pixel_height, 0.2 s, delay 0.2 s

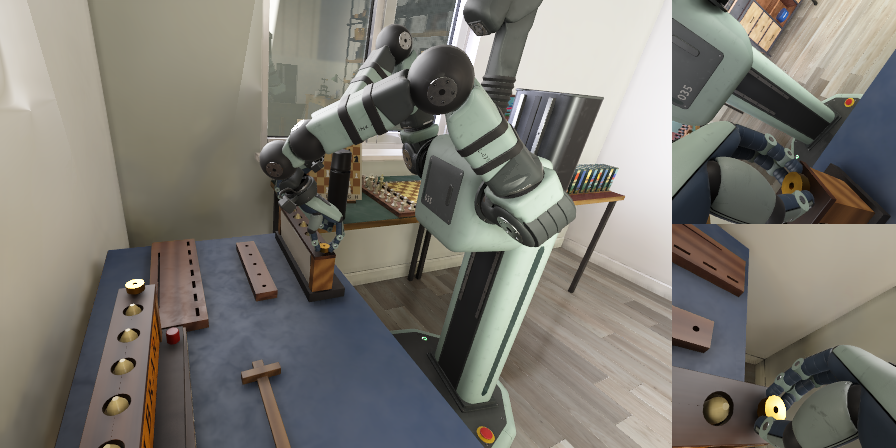R -97 333 877, 1 100 1, -97 0 23, 15, tips 13 25 104, 20 53 105, 4 53 104, -9 36 47. L 9 333 622, 0 100 1, -96 0 -30, 14, tips 14 -26 104, 20 -52 105, 5 -54 105, -9 -36 47. Base. Camera 463, 4 41 91, 99 -10 0

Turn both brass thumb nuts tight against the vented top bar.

R287197130499538501486t501513496i499493498m500494498r500500500 L323244131500538500486t500481492i498508497m499510496r500500500 B500500500
